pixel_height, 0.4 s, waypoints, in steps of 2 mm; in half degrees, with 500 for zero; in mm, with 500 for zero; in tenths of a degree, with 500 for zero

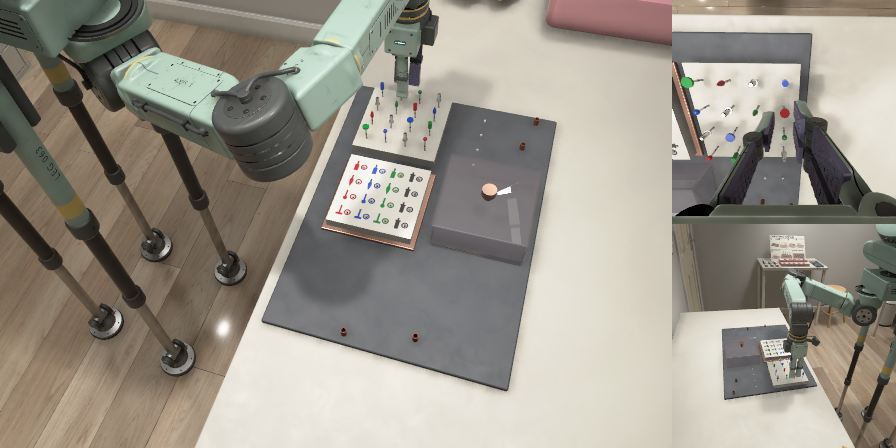R 71 777 802, 0 100 0, 31 0 95, 22. Base. Camera 1628, -5 83 55, 100 6 0

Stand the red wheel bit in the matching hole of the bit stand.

R404085420500500500500 B500500500
